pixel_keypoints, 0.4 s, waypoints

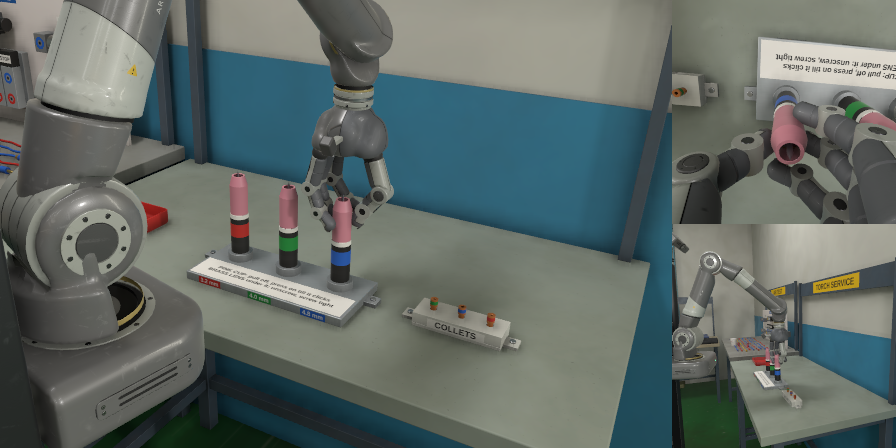R 19 -18 1071, -4 91 41, -90 -21 39, 18, tips 0 -18 174, 30 17 178, 0 23 178, -30 -5 170. Camera 570, 3 -91 -41

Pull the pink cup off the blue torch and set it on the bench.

R515366496518476498505472493t500530483i500475490m500477491r500497499
